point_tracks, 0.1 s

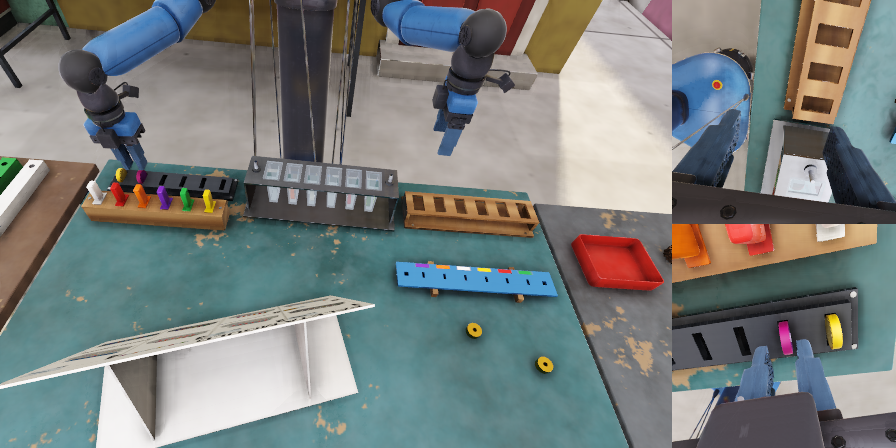R -469 -144 858, -1 62 78, -100 -3 1, 23. L 236 -190 810, -8 62 78, -6 78 -62, 72. Base. Camera 692, 8 -62 -78
0: (109.5, 117.6, 0.764)
1: (142.9, 161.4, 0.857)
2: (124.5, 160.9, 0.858)
10: (461.1, 87.1, 0.716)
11: (445.0, 150.5, 0.781)
12: (440.0, 123.8, 0.839)
base: (0.000, 0.000, 0.000)

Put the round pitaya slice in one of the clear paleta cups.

0: (110.6, 120.8, 0.769)
1: (143.7, 164.1, 0.862)
2: (125.3, 163.6, 0.863)
10: (461.0, 87.1, 0.716)
11: (444.9, 150.5, 0.781)
12: (439.9, 123.8, 0.838)
